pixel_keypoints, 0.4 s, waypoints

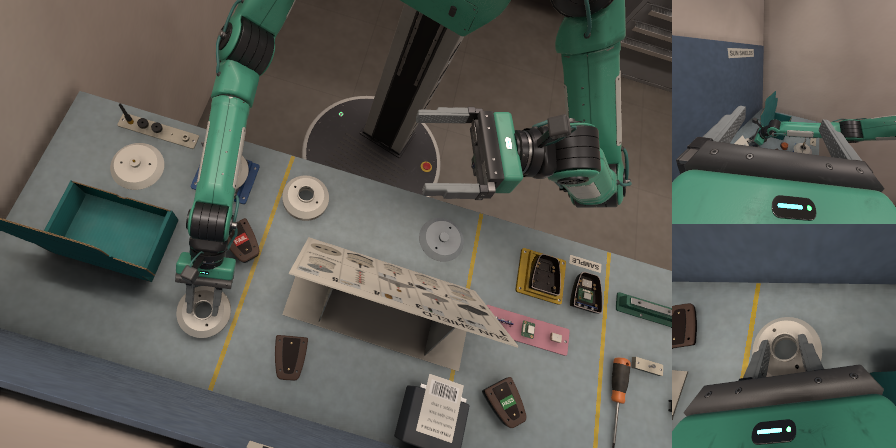R -285 180 952, -20 88 43, -98 -15 -15, 42. L 132 -104 636, -100 -1 -3, -1 -93 38, 110. Base. Camera 1030, 11 -32 -94

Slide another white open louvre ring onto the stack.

R375552487379625488354620485 L673392500
